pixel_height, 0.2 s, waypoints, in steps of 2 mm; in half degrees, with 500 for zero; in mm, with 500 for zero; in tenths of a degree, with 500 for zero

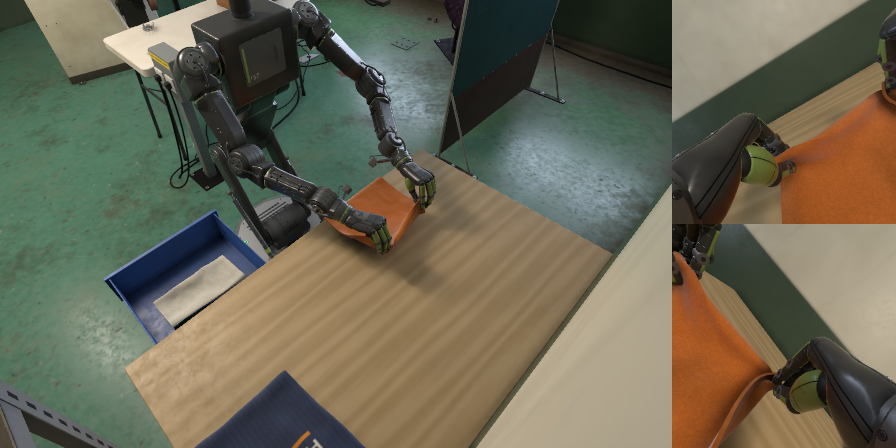R 99 959 741, 43 82 -38, 81 -54 -25, 0, tips 15 37 124, 22 50 125, 4 47 125, -13 47 122, -27 49 109. L 230 969 907, 22 84 -50, -58 52 62, 0, tips 16 -36 125, 21 -52 126, 4 -51 126, -12 -47 122, -28 -49 109. Base. Camera 1849, -3 76 65, 100 5 0

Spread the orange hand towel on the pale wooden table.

R386250438502506500500t505531485i496480490m501491495r500500500l500500500 L423208434500500500500t504463481i498523490m501511494r500500500l500500500 B500500500
